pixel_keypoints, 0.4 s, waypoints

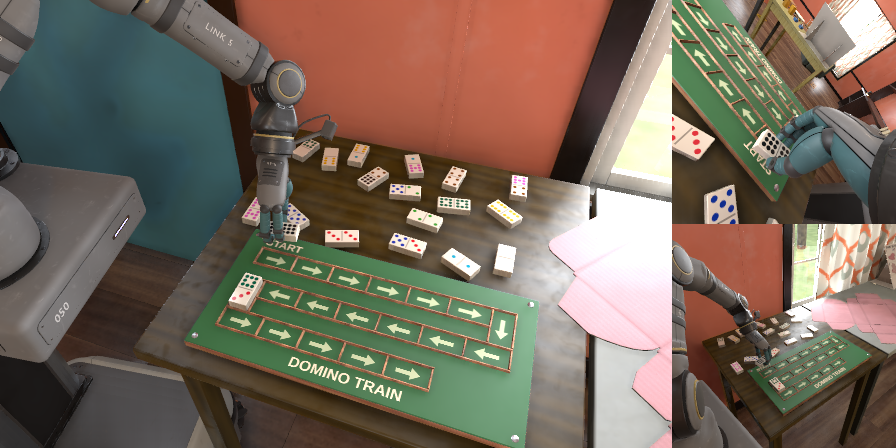R -87 5 810, 2 70 71, -19 70 -69, 23, tips 12 21 104, 18 56 106, 3 58 105. Base. Camera 637, -2 -70 -71

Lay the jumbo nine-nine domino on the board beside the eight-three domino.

R428443481440521477433541490t501514496i499490497m500496499 B500500500
